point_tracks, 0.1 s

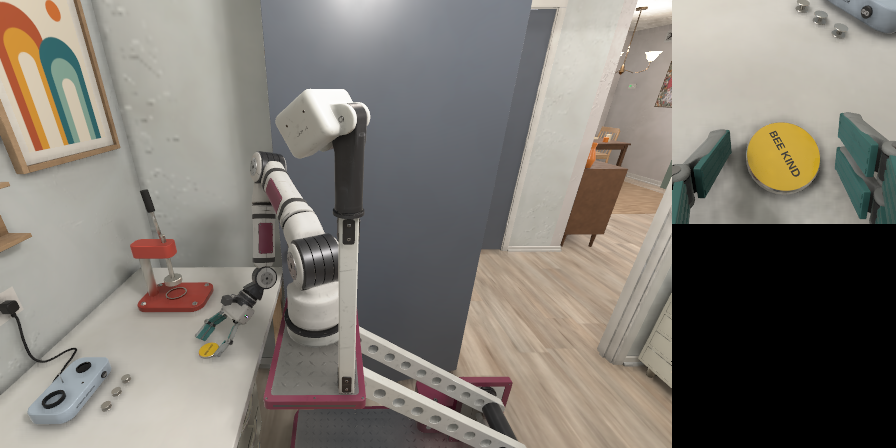R -375 357 933, -58 75 -31, -76 -37 53, 76. Camera 726, 0 -92 -40
0: (237.2, 308.5, 0.970)
1: (219.2, 351.4, 0.908)
2: (201.4, 333.0, 0.958)

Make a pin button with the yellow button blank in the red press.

0: (237.4, 310.2, 0.972)
1: (219.4, 353.2, 0.910)
2: (201.8, 334.7, 0.960)
